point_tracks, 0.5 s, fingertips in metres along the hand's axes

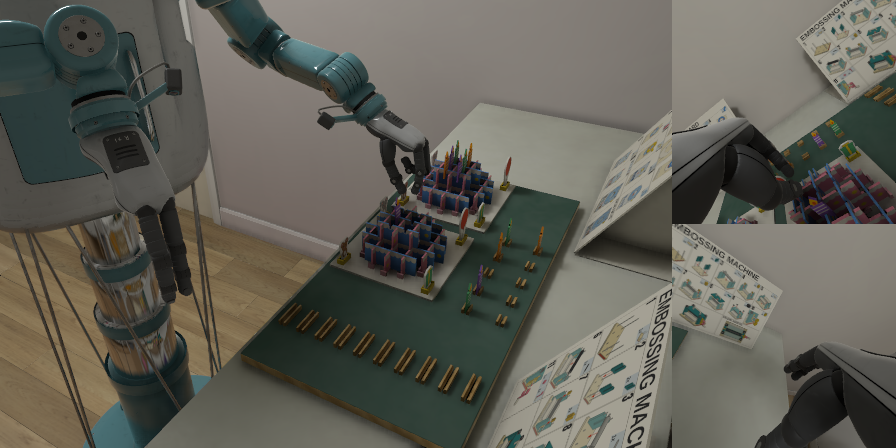R -184 33 634, 3 82 56, 48 48 -73, 96, tips 15 -12 123, 21 106 124, 4 106 125. L 129 -66 1060, 15 90 41, -89 -6 45, 1, tips 16 -35 125, 16 -59 126, 6 -44 73. Base. Camera 710, -3 -82 -56
0: (137.5, 153.7, 0.566)
1: (147.9, 227.6, 0.676)
2: (177.3, 285.1, 0.592)
3 thumb: (0.015, -0.012, 0.123)
4 index: (0.021, 0.106, 0.124)
5 middle: (0.004, 0.106, 0.125)
10: (400.2, 120.1, 1.010)
11: (401.8, 185.5, 1.064)
12: (413.2, 185.8, 1.055)
13 thumb: (0.016, -0.035, 0.125)
14 index: (0.016, -0.059, 0.126)
15 middle: (0.006, -0.044, 0.073)
base: (0.000, 0.000, 0.000)

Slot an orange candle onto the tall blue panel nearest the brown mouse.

0: (137.9, 154.0, 0.566)
1: (148.3, 227.8, 0.676)
2: (177.7, 285.3, 0.592)
10: (472.1, 145.8, 1.002)
11: (463.2, 206.9, 1.069)
12: (474.8, 209.1, 1.059)
13 thumb: (0.016, -0.035, 0.124)
14 index: (0.017, -0.059, 0.126)
15 middle: (0.006, -0.043, 0.074)
